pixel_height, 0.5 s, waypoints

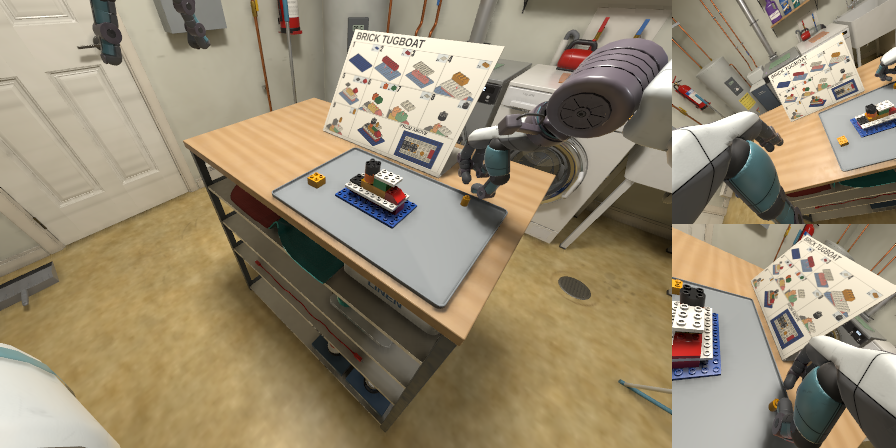R 288 315 445, 0 100 0, -9 0 100, 6, tips 24 39 133, 26 77 135, 9 54 93. L -267 64 466, 0 100 0, -48 0 -88, 119, tips 21 14 152, 30 -130 154, 6 -130 154. Camera 363, 0 69 73, 100 0 0

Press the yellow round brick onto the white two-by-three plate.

R469191037500498500501t500500500i500500500m499500500 L158041299
